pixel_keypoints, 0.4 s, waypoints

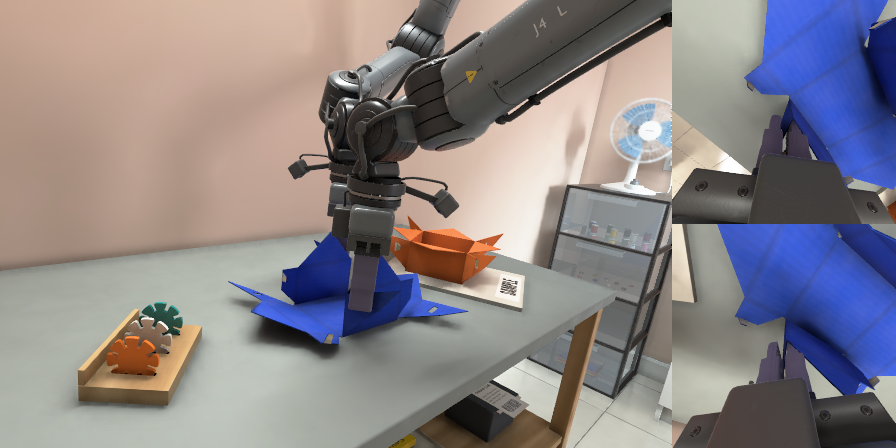R 7 52 706, -12 97 22, -10 21 -97, 9. L 32 94 544, -11 97 23, 10 -21 97, 9. Base. Camera 270, 11 -97 -23

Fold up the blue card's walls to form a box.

R512440499504543497504550504 L535471499523603496523614503 B500500500
